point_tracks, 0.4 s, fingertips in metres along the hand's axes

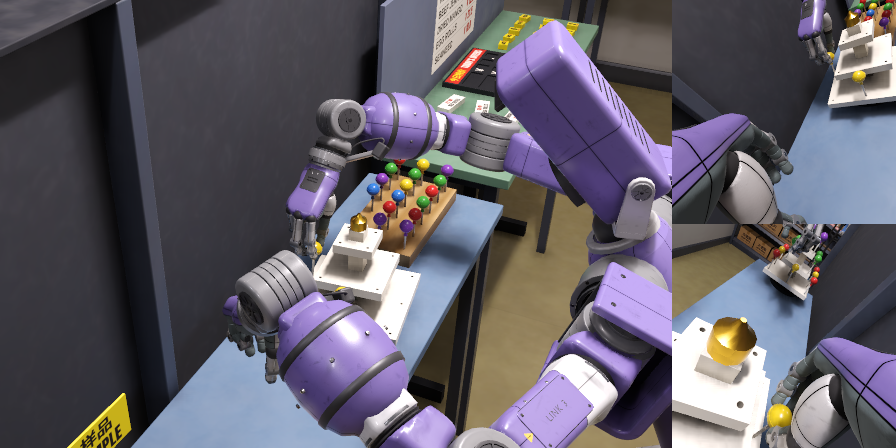R -37 37 1456, -2 83 56, -52 47 -71, 19, tips 15 30 124, 24 64 126, 6 64 125, -10 43 56. L -96 178 1109, -1 83 55, 40 51 -76, 42, tips 15 -18 124, 24 -75 126, 6 -75 126, -10 -41 66. Camera 980, 2 -83 -55
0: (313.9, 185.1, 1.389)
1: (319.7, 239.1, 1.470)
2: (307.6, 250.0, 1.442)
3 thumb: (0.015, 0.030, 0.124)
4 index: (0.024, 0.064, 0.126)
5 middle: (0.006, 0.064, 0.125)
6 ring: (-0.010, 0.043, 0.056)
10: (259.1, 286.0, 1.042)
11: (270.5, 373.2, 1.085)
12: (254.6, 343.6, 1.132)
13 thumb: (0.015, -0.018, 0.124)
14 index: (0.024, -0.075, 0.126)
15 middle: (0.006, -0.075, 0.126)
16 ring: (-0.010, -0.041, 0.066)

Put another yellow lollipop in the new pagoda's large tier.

0: (313.9, 188.2, 1.392)
1: (317.6, 244.0, 1.468)
2: (310.2, 250.8, 1.451)
3 thumb: (0.015, 0.039, 0.122)
4 index: (0.023, 0.059, 0.125)
5 middle: (0.006, 0.061, 0.123)
6 ring: (-0.010, 0.043, 0.057)
10: (259.1, 286.0, 1.042)
11: (270.5, 373.3, 1.085)
12: (254.6, 343.4, 1.132)
14 index: (0.024, -0.076, 0.126)
16 ring: (-0.010, -0.041, 0.065)
